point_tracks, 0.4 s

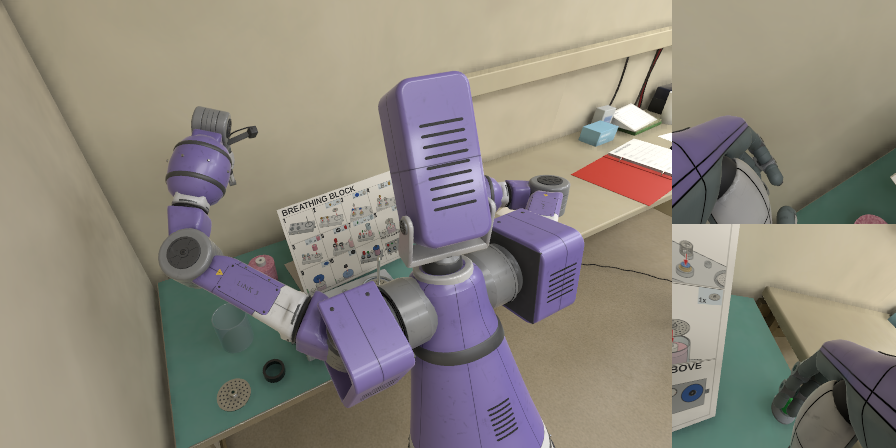R 301 26 1207, 7 79 61, 40 -58 71, 44, tips 15 13 124, 23 72 125, 6 72 125, -10 40 66. L -277 -114 978, 7 79 61, 42 53 -73, 12, tips 17 -28 106, 17 -66 108, 6 -43 74, -10 -41 66. Base. Camera 910, -7 -79 -61
0: (430.9, 200.4, 1.134)
1: (425.4, 237.0, 1.184)
2: (429.8, 225.3, 1.230)
3: (0.015, 0.013, 0.124)
4: (0.023, 0.072, 0.125)
5: (0.006, 0.072, 0.125)
6: (-0.010, 0.040, 0.066)
10: (217.6, 137.4, 0.904)
11: (230.8, 182.6, 0.966)
12: (228.1, 177.1, 0.990)
13: (0.017, -0.028, 0.106)
14: (0.017, -0.066, 0.108)
15: (0.006, -0.043, 0.074)
16: (-0.010, -0.041, 0.066)
base: (0.000, 0.000, 0.000)

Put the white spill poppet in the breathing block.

0: (452.1, 212.2, 1.149)
1: (444.1, 246.0, 1.207)
2: (451.3, 237.5, 1.237)
3: (0.015, 0.021, 0.124)
4: (0.023, 0.065, 0.125)
5: (0.006, 0.065, 0.125)
6: (-0.010, 0.040, 0.065)
10: (217.7, 137.3, 0.904)
11: (230.8, 182.5, 0.966)
12: (228.2, 177.0, 0.989)
13: (0.017, -0.027, 0.106)
14: (0.018, -0.066, 0.108)
16: (-0.010, -0.040, 0.065)
